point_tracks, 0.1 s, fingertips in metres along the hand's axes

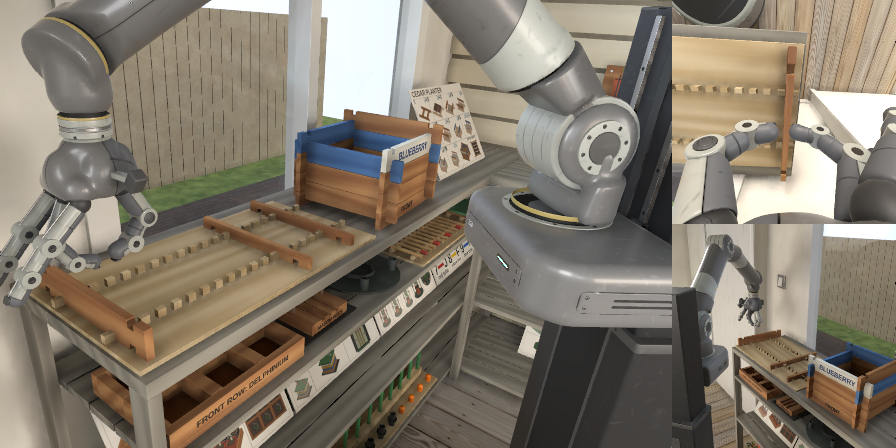R -322 52 667, -6 92 39, -58 28 -76, 12, tips 0 -19 157, 30 124 157, 0 17 160, -30 125 157. Base. Camera 448, 6 -92 -39
0: (92.3, 177.9, 0.621)
1: (115.0, 256.2, 0.679)
2: (92.9, 264.2, 0.655)
3 thumb: (0.000, -0.019, 0.157)
4 index: (0.030, 0.124, 0.157)
5 middle: (0.000, 0.017, 0.160)
6 ring: (-0.030, 0.125, 0.157)
base: (0.000, 0.000, 0.000)

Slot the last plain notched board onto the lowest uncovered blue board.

0: (87.7, 187.5, 0.618)
1: (110.1, 265.5, 0.677)
2: (87.6, 273.7, 0.652)
4 index: (0.030, 0.124, 0.158)
